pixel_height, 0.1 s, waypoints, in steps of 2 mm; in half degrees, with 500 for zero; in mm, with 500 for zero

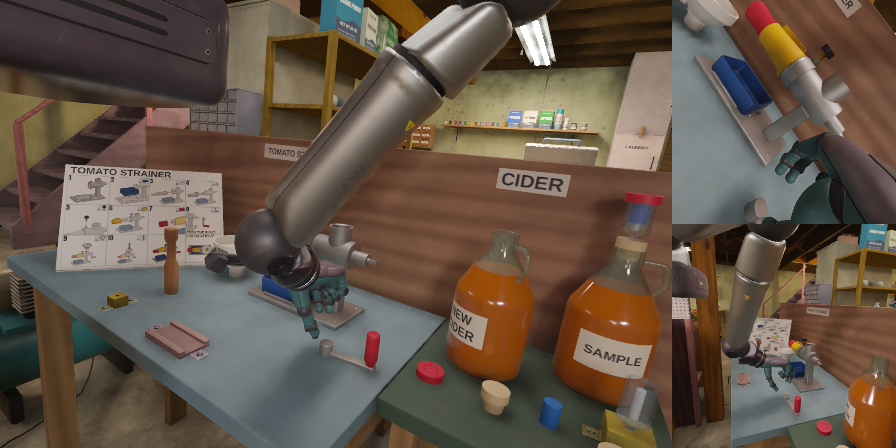R -2 281 556, 27 94 21, 21 -27 94, 44, tips 15 17 125, 24 76 126, 6 76 126, -10 40 66, -21 39 60. Camera 1110, 2 21 98, 100 -9 0

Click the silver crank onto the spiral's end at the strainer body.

R321326405500500500495t500505499i499497499m500497499r500500500l500500500
